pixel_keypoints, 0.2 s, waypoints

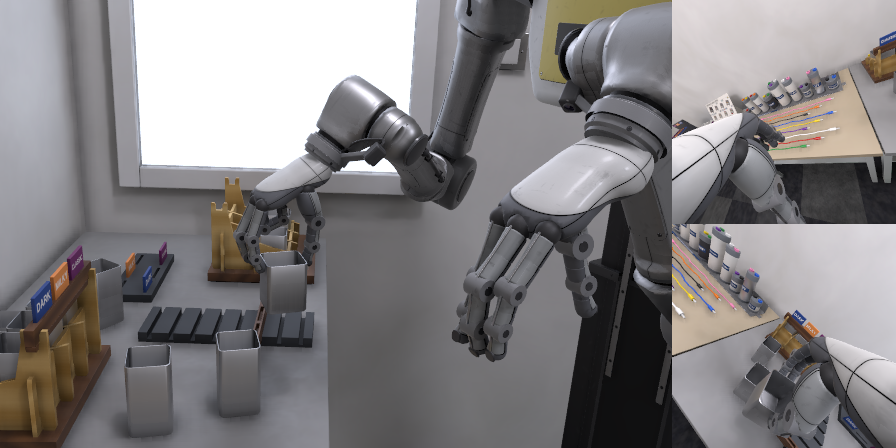R -75 49 965, -4 95 31, -95 6 -30, 52, tips 13 16 134, 26 83 135, 7 83 135, -11 47 60. L 155 73 556, -3 95 31, 85 -14 51, 104, tips 9 10 133, 25 -112 135, 6 -113 135, -11 -113 131. Base. Camera 560, 4 -95 -31

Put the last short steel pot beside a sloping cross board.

R446405597463517591427521597t502522496i499489498m500488497r500500500 L711418499742612499634659499 B500500500
